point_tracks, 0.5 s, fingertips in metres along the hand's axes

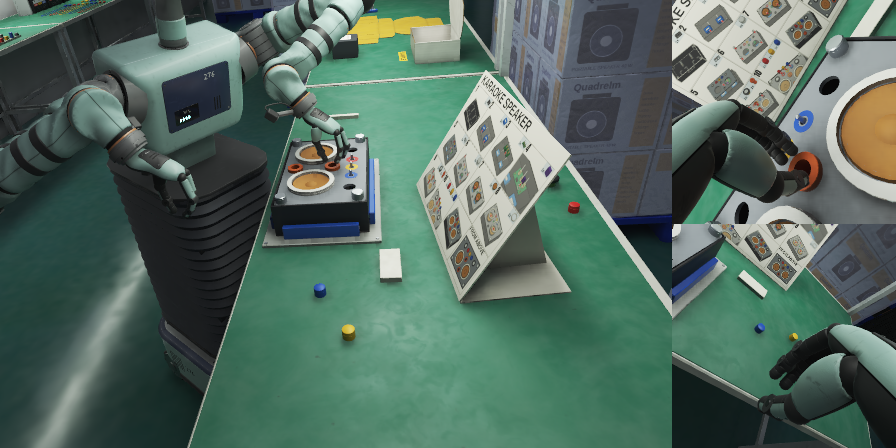R -267 -27 878, 10 84 54, 95 8 -29, 17, tips 13 24 105, 18 54 106, 3 54 106. L -11 -150 1157, 11 84 54, -94 -8 32, 16, tips 13 -25 104, 18 -54 105, 3 -54 105. Base. Camera 612, -9 -83 -54
0: (159.7, 142.7, 0.813)
1: (169.9, 206.3, 0.883)
2: (188.8, 207.8, 0.872)
3 thumb: (0.013, 0.024, 0.105)
4 index: (0.018, 0.054, 0.106)
5 middle: (0.003, 0.054, 0.106)
10: (323.4, 105.8, 1.093)
11: (322.5, 156.4, 1.163)
12: (337.5, 157.0, 1.152)
13 thumb: (0.013, -0.025, 0.104)
14 index: (0.018, -0.054, 0.105)
15 middle: (0.003, -0.054, 0.105)
base: (0.000, 0.000, 0.000)

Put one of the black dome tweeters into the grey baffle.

0: (160.3, 142.9, 0.813)
1: (170.4, 206.5, 0.883)
2: (189.4, 208.0, 0.872)
10: (341.7, 82.8, 1.104)
11: (332.7, 131.6, 1.192)
12: (361.1, 137.7, 1.145)
13 thumb: (0.013, -0.002, 0.104)
14 index: (0.018, -0.077, 0.105)
15 middle: (0.003, -0.077, 0.105)
